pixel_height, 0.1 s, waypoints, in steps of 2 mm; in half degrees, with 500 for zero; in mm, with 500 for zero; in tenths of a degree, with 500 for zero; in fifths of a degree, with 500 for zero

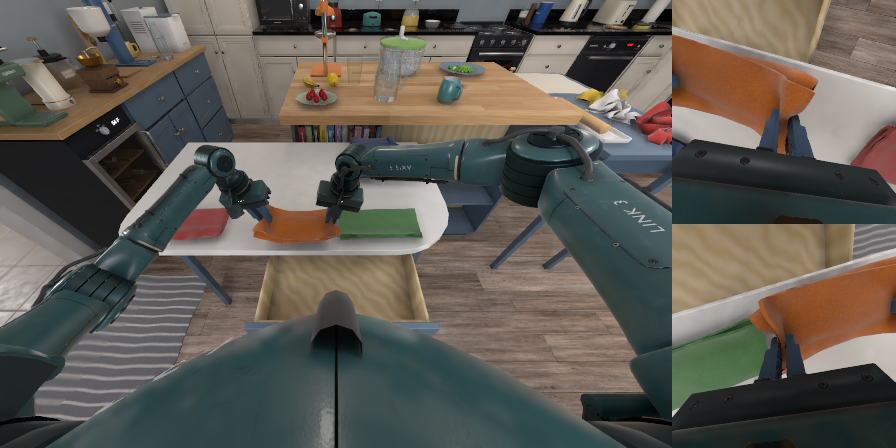R -14 470 431, -24 96 11, -97 -25 0, 7. L -202 468 431, 25 96 11, -97 25 1, 13. Base. Head 0 49. Camera 1340, 0 75 66, 100 0 0

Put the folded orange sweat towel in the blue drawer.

R345228437499500499497 L275228437500500501493 B500500500 E502497
